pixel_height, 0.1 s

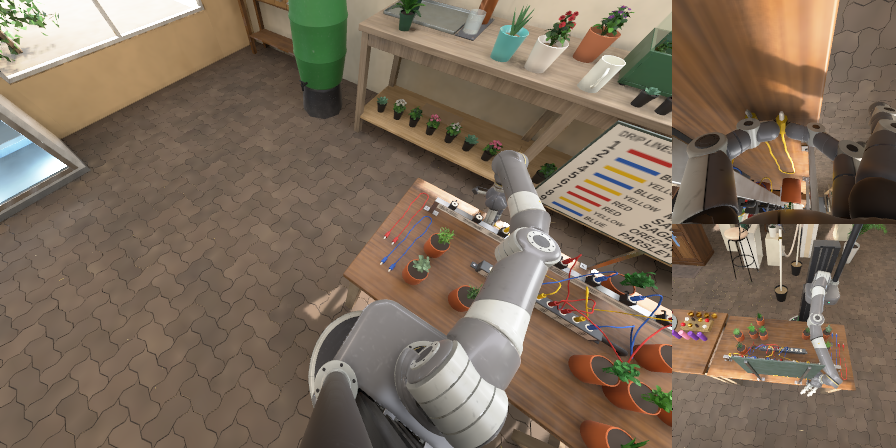R 677 842 476, 22 91 -35, 74 7 67, 6, tips 0 -18 158, 30 113 166, 0 12 160, -30 113 166. Base. Head 35 61. Camera 856, 0 87 49, 100 0 0

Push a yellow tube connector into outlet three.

R493218036500500498494t500511494i500492505m500484491r500492505 B500500500
